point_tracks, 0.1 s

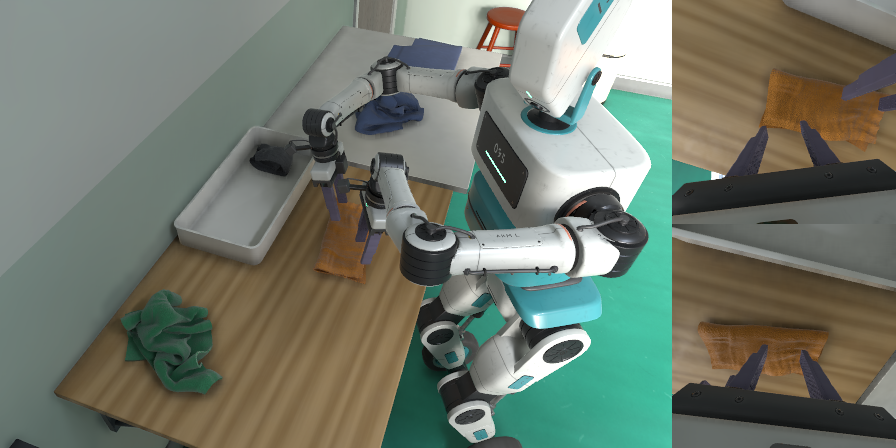R 8 -44 1378, 19 73 65, 27 -68 68, 60. L 67 59 1276, -16 68 71, -15 -73 67, 60. Base. Camera 1788, 3 -71 -70
0: (329.0, 169.8, 1.299)
1: (333.7, 216.4, 1.350)
2: (341.8, 196.6, 1.405)
10: (373.1, 213.1, 1.190)
11: (359.5, 235.1, 1.302)
12: (365.7, 260.1, 1.249)
base: (0.000, 0.000, 0.000)

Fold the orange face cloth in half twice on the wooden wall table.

0: (324.0, 175.9, 1.291)
1: (331.1, 222.7, 1.341)
2: (338.4, 201.5, 1.398)
10: (376.1, 203.3, 1.224)
11: (362.3, 224.6, 1.337)
12: (361.5, 248.2, 1.282)
